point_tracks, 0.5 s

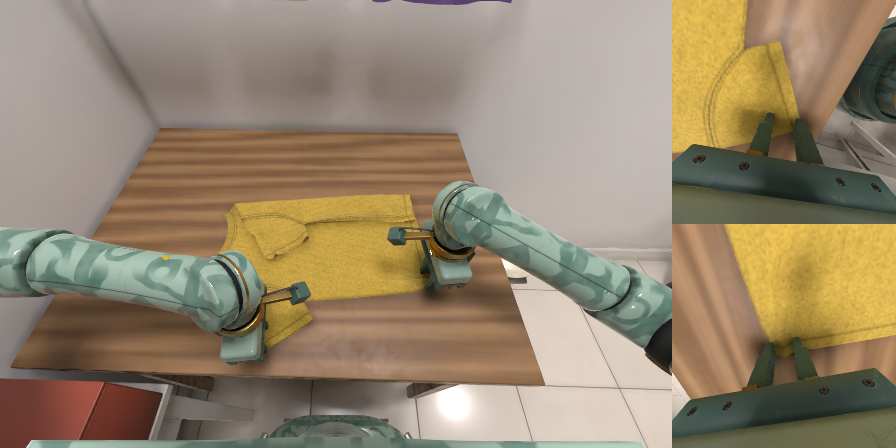R 183 106 559, 1 58 81, -9 -81 58, 25. L -131 196 492, 1 58 81, 9 81 -58, 28. Base. Head 0 54. Camera 561, 0 -58 -81
0: (446.7, 244.9, 0.461)
1: (431.0, 287.2, 0.546)
2: (424.6, 266.2, 0.572)
10: (240.9, 313.2, 0.395)
11: (258.9, 350.4, 0.478)
12: (260.7, 321.6, 0.506)
base: (0.000, 0.000, 0.000)
head: (0.002, 0.951)

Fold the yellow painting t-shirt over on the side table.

0: (446.2, 245.6, 0.463)
1: (430.3, 286.5, 0.549)
2: (424.8, 268.3, 0.572)
10: (241.5, 313.5, 0.395)
11: (259.5, 348.7, 0.480)
12: (261.1, 323.5, 0.505)
